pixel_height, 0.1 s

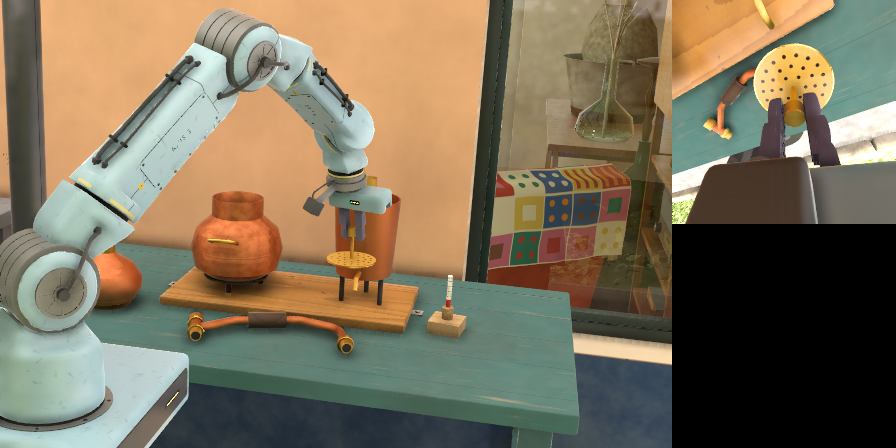R 45 468 1633, 9 98 18, 90 0 -44, 17. Camera 669, 1 27 96, 100 -5 0

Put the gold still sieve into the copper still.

R329211226500494500483
